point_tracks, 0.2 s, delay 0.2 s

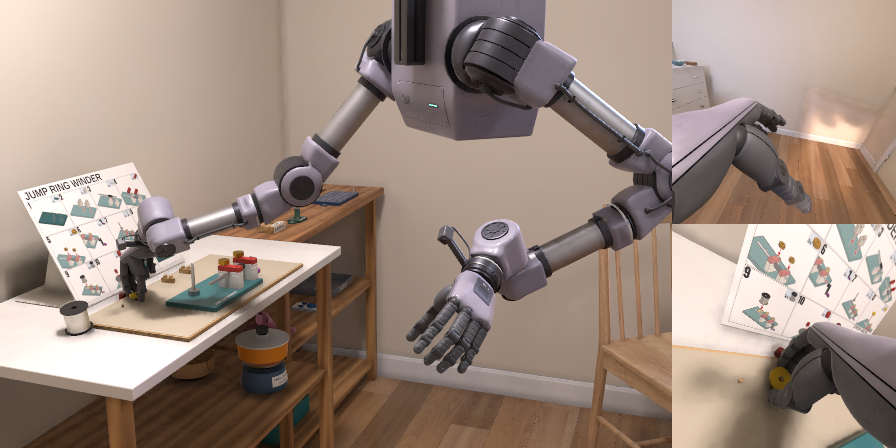R -459 158 1873, 1 97 24, -61 -18 77, 32, tips 15 21 125, 22 68 125, 5 68 126, -11 40 66, -27 38 59. L 122 173 1193, -69 72 0, -7 -6 100, 96, tips 15 12 123, 26 -105 124, 5 -106 125, -16 -106 122, -40 -102 103. Base. Camera 619, -2 -97 -24
0: (131.0, 241.3, 1.844)
1: (139.8, 294.6, 1.853)
2: (130.1, 289.0, 1.893)
3: (0.015, 0.021, 0.125)
4: (0.022, 0.068, 0.125)
5: (0.005, 0.068, 0.126)
6: (-0.011, 0.040, 0.066)
7: (-0.027, 0.038, 0.059)
10: (475.6, 282.6, 1.193)
11: (412.2, 333.8, 1.250)
12: (425.5, 350.4, 1.135)
13: (0.015, 0.012, 0.123)
14: (0.026, -0.105, 0.124)
15: (0.005, -0.106, 0.125)
16: (-0.016, -0.106, 0.122)
17: (-0.040, -0.102, 0.103)
base: (0.000, 0.000, 0.000)

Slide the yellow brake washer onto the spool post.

0: (131.0, 241.4, 1.844)
1: (138.3, 293.8, 1.859)
2: (131.6, 289.9, 1.887)
3: (0.015, 0.027, 0.124)
4: (0.022, 0.066, 0.125)
5: (0.005, 0.066, 0.125)
6: (-0.011, 0.040, 0.064)
7: (-0.027, 0.038, 0.058)
10: (475.6, 282.6, 1.192)
11: (412.3, 333.8, 1.250)
12: (425.6, 350.4, 1.135)
